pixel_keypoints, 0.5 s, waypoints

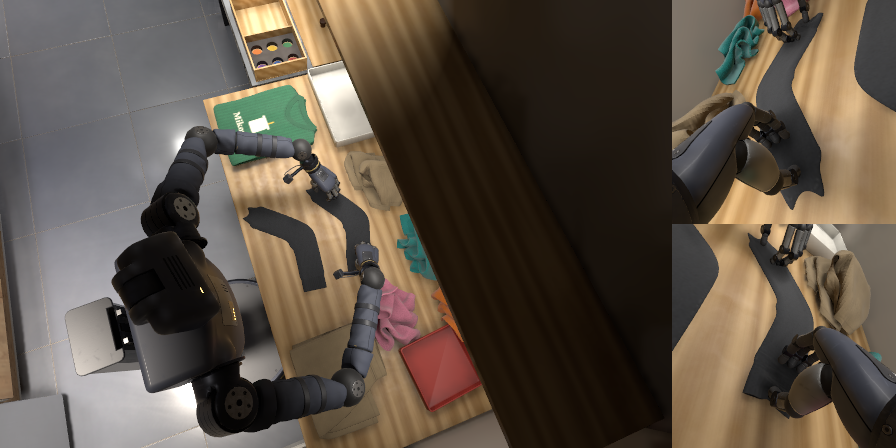R 81 128 1400, -7 31 95, 1 -95 32, 36, tips 16 25 123, 21 74 125, 4 77 125, -12 76 122, -28 77 109. L -51 -113 1469, -7 32 94, -83 -54 12, 40, tips 15 -22 123, 21 -75 125, 4 -78 125, -12 -76 122, -27 -78 109. Base. Camera 2136, 7 -31 -95

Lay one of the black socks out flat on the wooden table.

R526541503522560505521546500t500510500i500491500m500490500r500487500l500488500 L487434502481450501490458503t501489500i500510500m500510500r500511500l500511500
